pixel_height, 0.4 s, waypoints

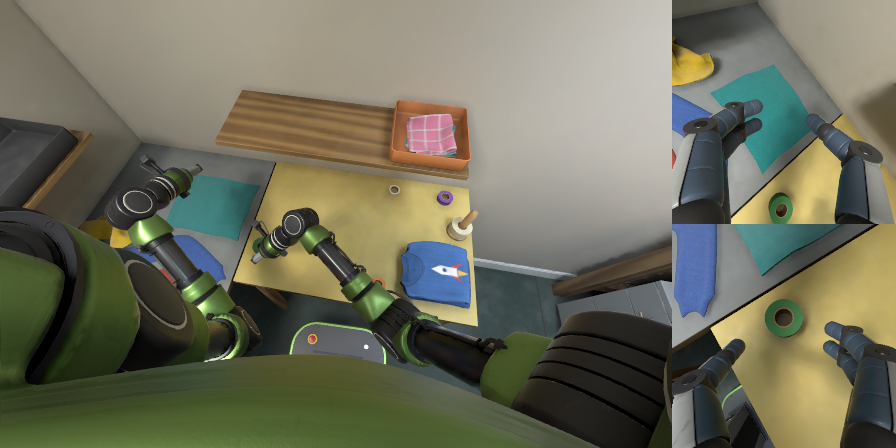R -226 774 319, -42 85 32, 60 0 80, 88, tips 0 -53 145, 12 52 147, -12 52 147. L -439 600 453, -32 71 63, 77 -20 61, 47, tips 0 33 145, 12 -31 146, -12 -32 147. Base. Camera 869, 0 89 46, 100 0 0

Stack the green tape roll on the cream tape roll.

R262244062500501501498t500500500i500500500m500499500 L184179270500501500500t500500500i500500500m500500500 B500500501
